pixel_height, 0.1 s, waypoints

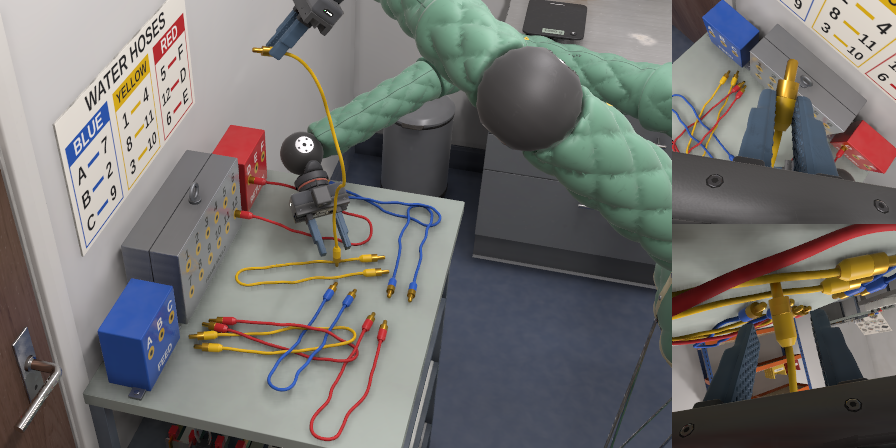R 5 1193 1395, 32 51 -79, 94 -5 35, 40. L -91 725 1339, -64 75 -17, -26 0 97, 14. Base. Camera 1238, 0 63 78, 100 -1 0

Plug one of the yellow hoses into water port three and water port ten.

R335249040 L276046513500500500486 B500500500
